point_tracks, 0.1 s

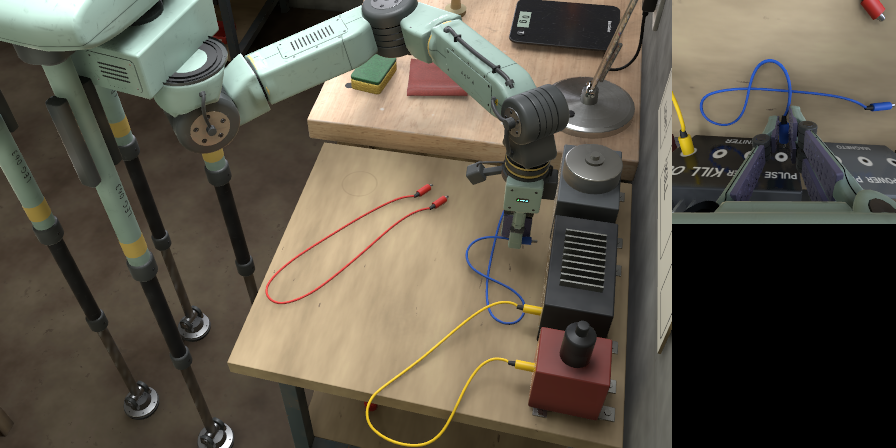R 289 16 1190, 7 67 74, 22 -73 65, 12. Base. Camera 968, -8 -67 -74
0: (523.3, 179.5, 1.101)
1: (514.3, 240.4, 1.180)
2: (515.5, 225.8, 1.200)
base: (0.000, 0.000, 0.000)

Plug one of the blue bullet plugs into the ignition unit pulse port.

0: (526.0, 181.5, 1.103)
1: (516.7, 239.5, 1.184)
2: (518.1, 230.2, 1.197)
